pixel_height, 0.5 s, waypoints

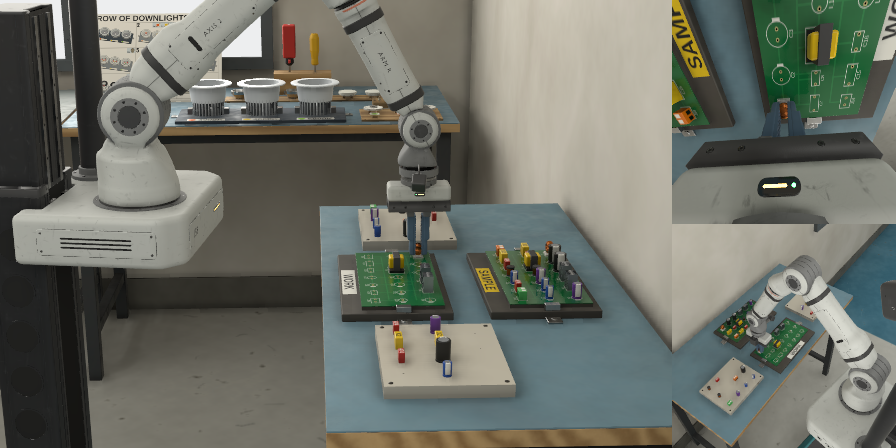R 145 641 1935, 1 100 0, -100 1 -2, 10. Base. Camera 680, 0 29 96, 100 1 0

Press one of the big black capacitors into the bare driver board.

R417241048500500500515 B500500500
